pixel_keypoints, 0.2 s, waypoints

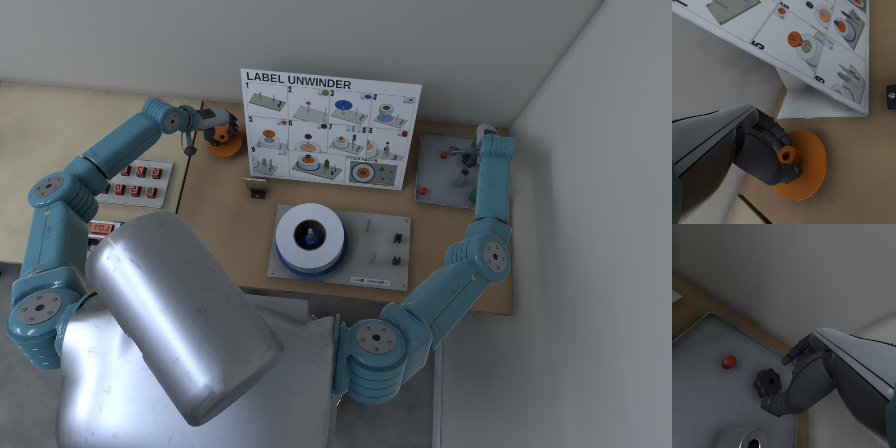R 374 -193 1148, 0 33 95, 36 -88 31, 38, tips 15 11 124, 15 83 125, 6 44 74. L -310 -240 1171, 0 32 95, -75 63 -21, 31, tips 15 -23 124, 21 -69 125, 4 -69 126. Base. Camera 1077, 0 -32 -95

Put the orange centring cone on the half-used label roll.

R651357500633404501638381499t500500500i500500500m500500501 L376333500382377501395362499t500496500i500505500m500505500 B500500500
